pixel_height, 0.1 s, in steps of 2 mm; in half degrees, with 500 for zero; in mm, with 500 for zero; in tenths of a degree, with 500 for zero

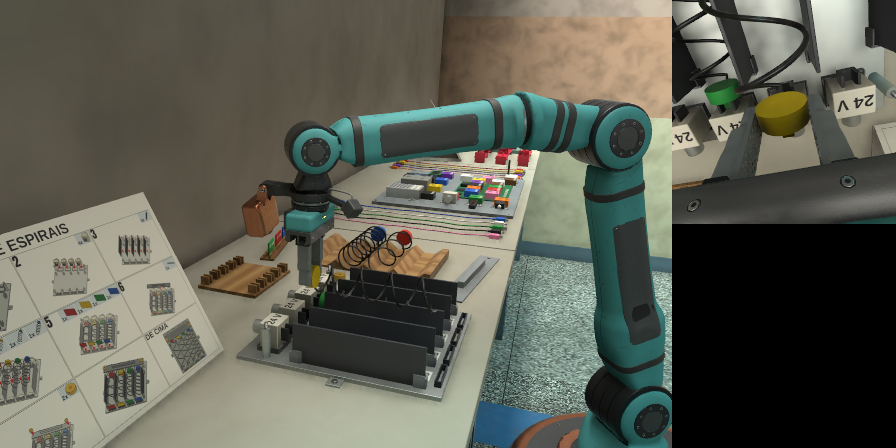R -37 377 994, 0 100 0, -35 0 -94, 38. Base. Camera 1348, 1 27 96, 100 -2 0

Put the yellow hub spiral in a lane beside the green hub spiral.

R310286473500500500490 B500500500
